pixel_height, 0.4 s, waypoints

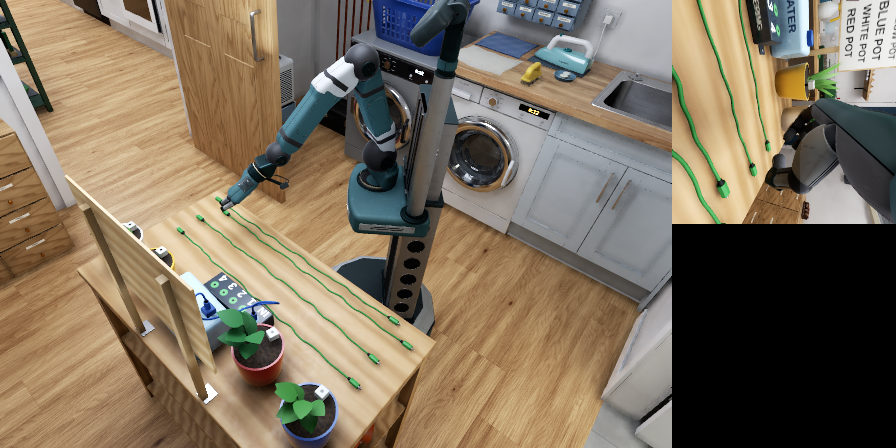R -303 930 1064, -56 78 29, -50 -4 -87, 13, tips 17 27 107, 17 67 108, 6 43 75. Base. Camera 1038, 3 69 73, 100 -4 0

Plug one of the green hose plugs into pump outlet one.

R228207047499514492501t500500500m500500500 B500500500
